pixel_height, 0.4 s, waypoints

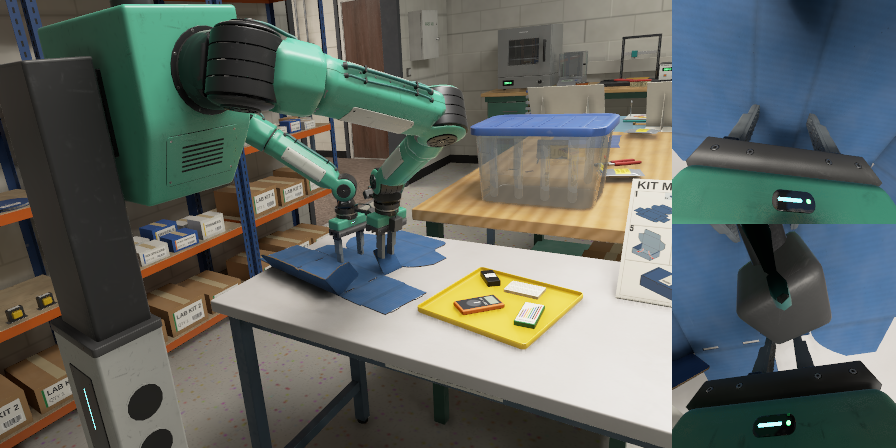R 89 531 1326, -7 99 9, 76 0 65, 26. L -10 575 1440, 0 100 0, -77 0 -64, 70. Base. Camera 590, -3 31 95, 100 9 0

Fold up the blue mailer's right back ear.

R380259028505500504500 L350256007500500499499 B500500500
